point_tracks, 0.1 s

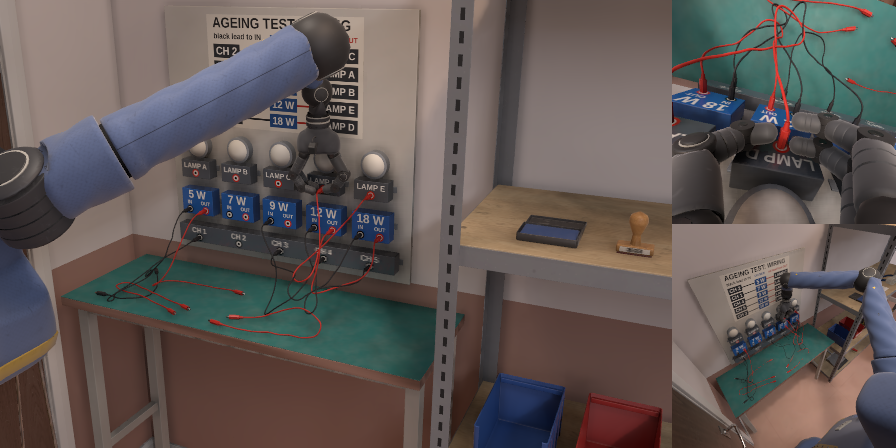R -41 -82 1859, 2 92 39, -97 -8 23, 14, tips 0 -19 158, 15 18 159, -15 17 160. Base. Camera 817, 0 -95 -32
0: (317.8, 146.9, 1.813)
1: (325.4, 191.8, 1.856)
2: (312.7, 190.9, 1.863)
3: (0.000, -0.019, 0.158)
4: (0.015, 0.018, 0.159)
5: (-0.015, 0.017, 0.160)
base: (0.000, 0.000, 0.000)

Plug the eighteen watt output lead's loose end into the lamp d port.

0: (317.6, 146.3, 1.812)
1: (327.4, 191.4, 1.853)
2: (310.3, 190.2, 1.863)
3: (0.000, -0.024, 0.158)
4: (0.015, 0.024, 0.160)
5: (-0.015, 0.023, 0.160)
